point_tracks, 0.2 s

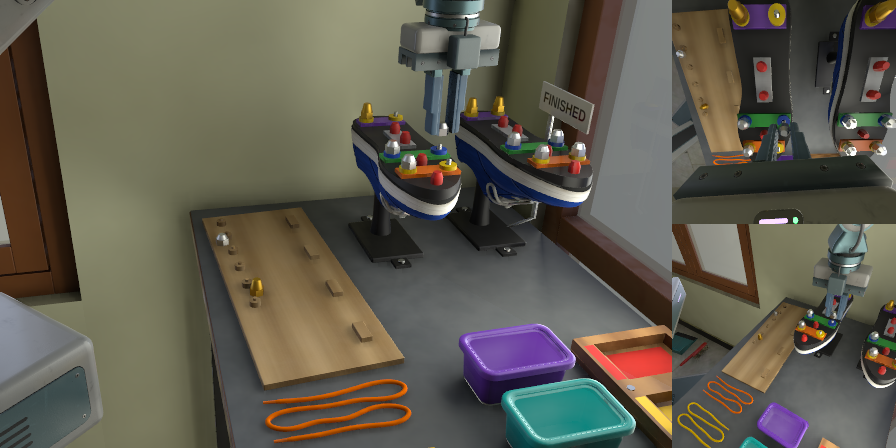R 133 -127 842, -2 90 44, 94 -14 32, 17. Base. Camera 1229, 3 -90 -44
0: (450.3, 23.4, 0.789)
1: (427.9, 123.2, 0.836)
2: (454.3, 120.6, 0.848)
base: (0.000, 0.000, 0.000)

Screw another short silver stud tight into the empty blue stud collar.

0: (449.6, 28.2, 0.791)
1: (433.4, 126.8, 0.841)
2: (447.9, 125.3, 0.848)
